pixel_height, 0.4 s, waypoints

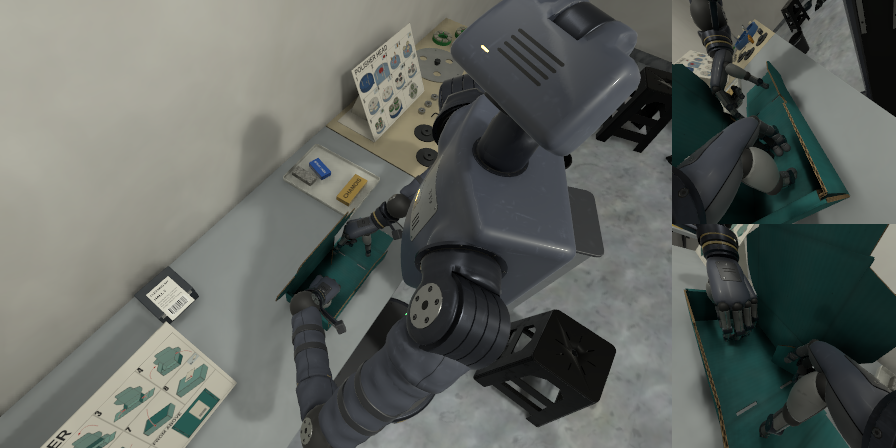R 112 1036 535, -15 94 -30, -99 -16 -2, 67, tips 15 -12 123, 16 97 126, 6 44 75, -10 40 66, -21 39 60. L 38 1059 379, -6 100 5, -58 0 -82, 26, tips 15 -26 124, 21 -66 125, 4 -67 125, -13 -67 121, -28 -70 109. Base. Camera 1077, 5 85 52, 100 -6 0

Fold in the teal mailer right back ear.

R357250067510502480501t500499500i499502499m500500500r500500500l500500500 L325303005498500500503t502501501i501498502m500500500l500500500 B500500500
